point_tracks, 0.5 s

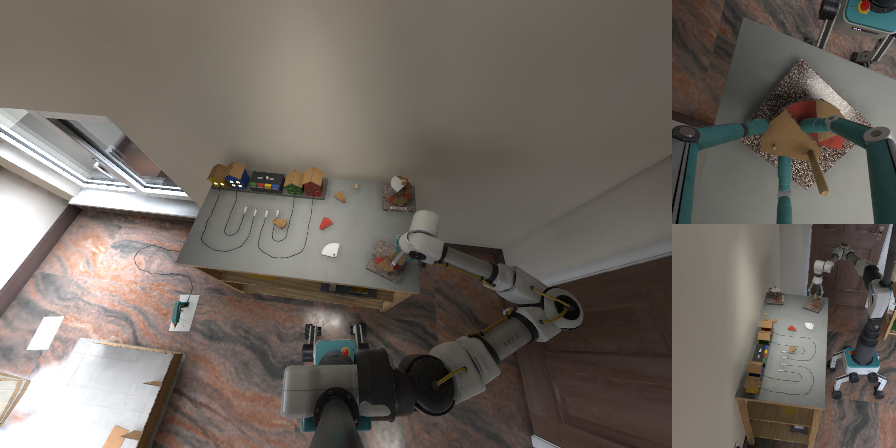R 264 141 923, 0 46 89, -96 -25 13, 40, tips 0 -26 199, 23 14 199, -23 14 199. Base. Camera 964, -1 -46 -89
0: (407.4, 246.4, 0.816)
1: (406.3, 259.1, 0.919)
2: (391.8, 255.2, 0.927)
3: (0.000, -0.026, 0.199)
4: (0.023, 0.014, 0.199)
5: (-0.023, 0.014, 0.199)
base: (0.000, 0.000, 0.000)

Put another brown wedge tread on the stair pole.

0: (407.5, 246.2, 0.814)
1: (407.4, 259.2, 0.916)
2: (390.9, 254.7, 0.925)
3: (0.000, -0.030, 0.199)
4: (0.027, 0.016, 0.199)
5: (-0.027, 0.016, 0.199)
